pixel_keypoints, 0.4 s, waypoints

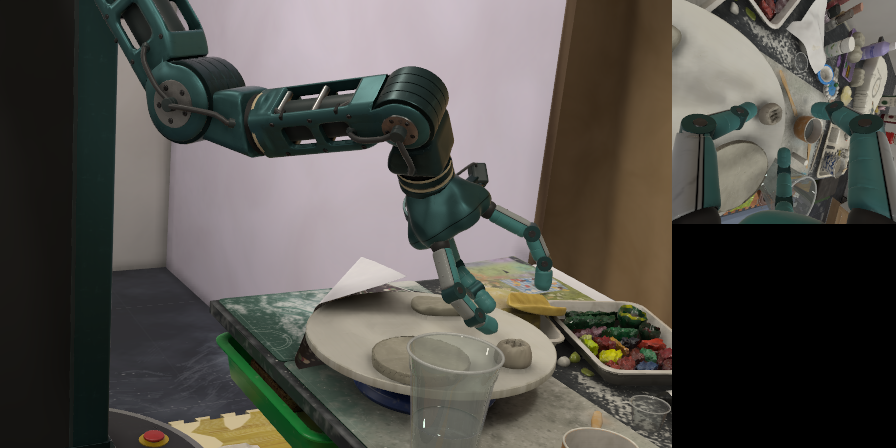R 181 82 1113, 56 83 9, 30 -10 -95, 73, tips 0 -45 153, 39 22 152, -39 22 152. Camera 515, 9 -95 -28

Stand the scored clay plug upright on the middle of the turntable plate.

R608485501651622499687620503t500502500i499499500m501499500
